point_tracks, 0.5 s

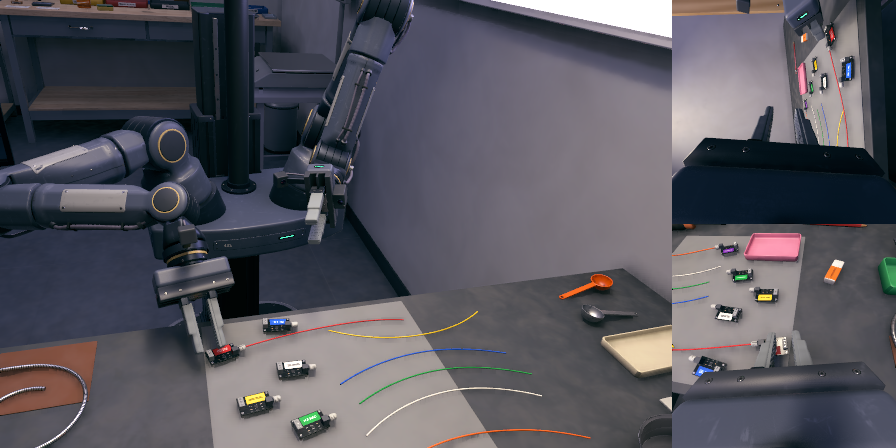R -189 176 738, 32 91 -26, -87 17 -46, 22. L -37 7 830, -11 60 -79, 8 80 59, 30. Camera 560, 8 -87 -48
0: (188.6, 266.4, 0.770)
1: (221.9, 337.8, 0.748)
2: (193.8, 345.8, 0.729)
10: (322.4, 188.2, 0.925)
11: (314.3, 238.9, 0.845)
12: (311.0, 215.0, 0.815)

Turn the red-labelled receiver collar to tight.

0: (180.5, 222.1, 0.765)
1: (213.8, 292.7, 0.743)
2: (185.3, 299.6, 0.724)
10: (322.4, 188.3, 0.925)
11: (314.3, 238.9, 0.845)
12: (311.0, 215.0, 0.815)
